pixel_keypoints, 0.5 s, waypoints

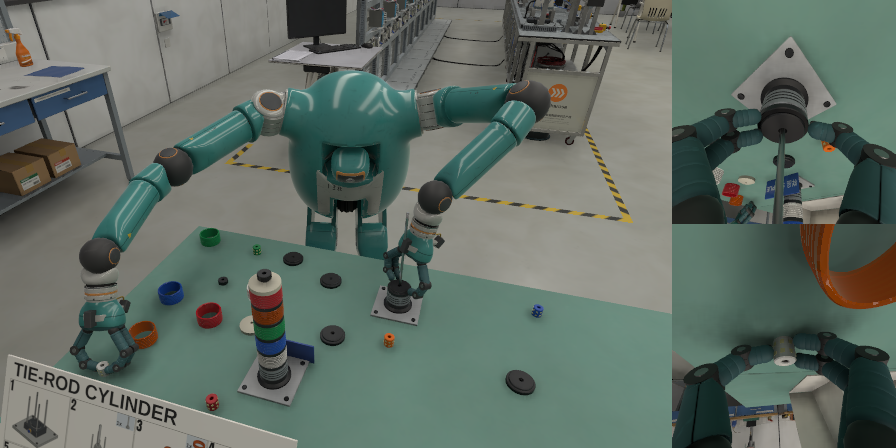R -467 297 897, 1 100 5, 99 0 -10, 18, tips 0 -18 130, 12 17 131, -12 17 131. L 154 147 1045, -24 87 43, 50 49 -71, 45, tips 0 33 130, 12 -30 130, -12 -29 130. Base. Camera 746, 1 -84 -54

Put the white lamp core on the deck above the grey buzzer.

R267630500264717499274718501t500503498i500495499m500495499 L608508508602586504581560511t500505504i500495505m500494505 B500500500
